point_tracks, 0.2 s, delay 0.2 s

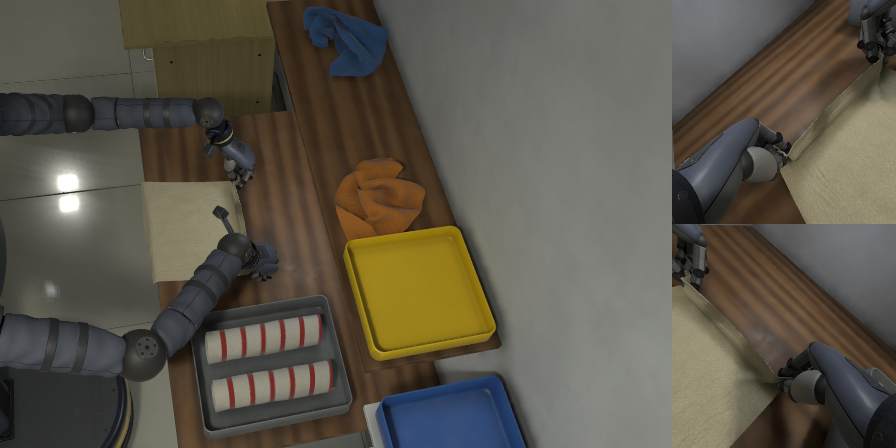R -206 102 1735, -37 45 81, 82 -26 52, 0, tips 14 50 123, 22 56 127, 4 54 126, -12 46 119, -27 49 110. L -264 -104 1860, -32 64 70, -95 -22 -23, 0, tips 14 -57 118, 26 -55 126, 3 -52 124, -12 -47 122, -27 -50 109. Base. Camera 2424, 12 -53 -84
0: (263.6, 244.0, 1.638)
1: (245.5, 266.6, 1.730)
2: (252.8, 264.1, 1.740)
3: (0.014, 0.050, 0.123)
4: (0.022, 0.056, 0.127)
5: (0.004, 0.054, 0.126)
6: (-0.012, 0.046, 0.119)
7: (-0.027, 0.049, 0.110)
10: (242.9, 149.3, 1.776)
11: (228.4, 181.6, 1.857)
12: (236.0, 183.4, 1.862)
13: (0.014, -0.057, 0.118)
14: (0.026, -0.055, 0.126)
15: (0.003, -0.052, 0.124)
16: (-0.012, -0.047, 0.122)
17: (-0.027, -0.050, 0.109)
base: (0.000, 0.000, 0.000)

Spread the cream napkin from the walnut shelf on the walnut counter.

0: (271.9, 243.3, 1.644)
1: (253.2, 266.0, 1.736)
2: (260.5, 263.6, 1.746)
3: (0.019, 0.080, 0.105)
4: (0.019, 0.032, 0.116)
5: (0.005, 0.045, 0.121)
7: (-0.027, 0.050, 0.109)
10: (251.2, 148.4, 1.781)
11: (235.8, 180.4, 1.863)
12: (243.6, 182.2, 1.867)
13: (0.019, -0.074, 0.108)
14: (0.019, -0.034, 0.117)
15: (0.004, -0.044, 0.120)
